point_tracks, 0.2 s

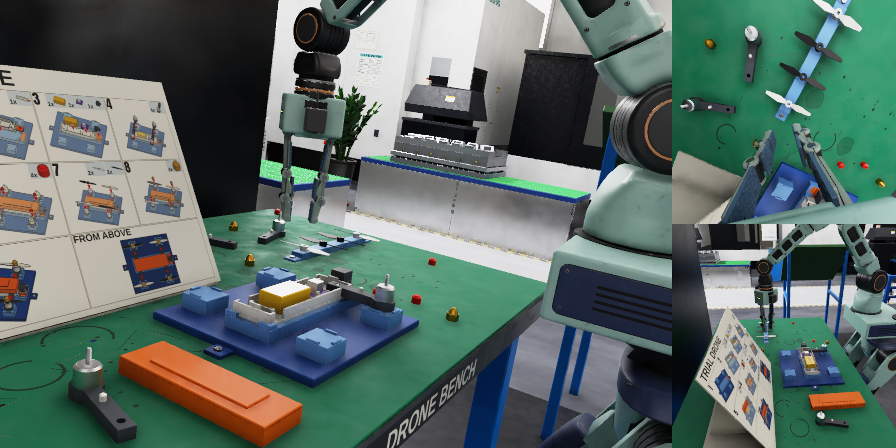R -58 -26 1014, -13 97 20, 97 8 21, 31. Base. Camera 287, 13 -97 -21
0: (308.5, 134.2, 0.990)
1: (284.3, 205.9, 1.009)
2: (315.1, 208.7, 1.019)
base: (0.000, 0.000, 0.000)

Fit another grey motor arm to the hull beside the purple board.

0: (297.2, 128.9, 1.045)
1: (273.8, 196.2, 1.069)
2: (303.2, 200.3, 1.070)
